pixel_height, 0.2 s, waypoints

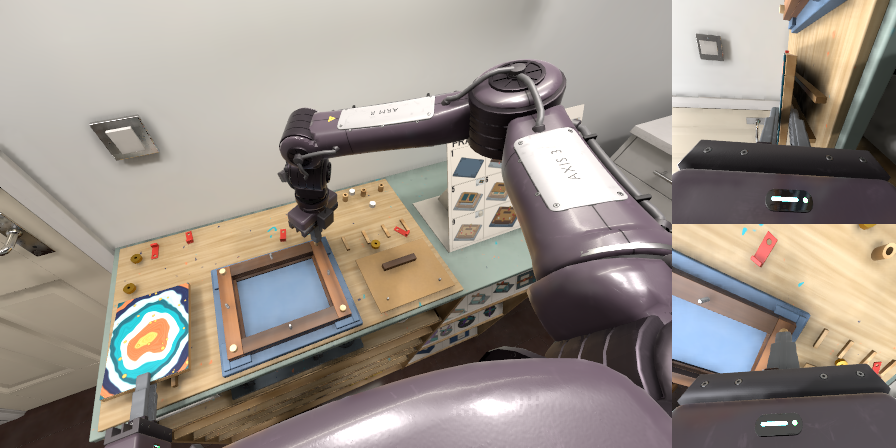R -47 553 402, 0 100 0, 64 0 77, 0. L -344 582 93, -35 10 93, 4 99 -10, 13. Base. Camera 640, 0 78 62, 100 0 0

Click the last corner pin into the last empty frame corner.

R315240071500500500501 L146382058500500500487 B500500500
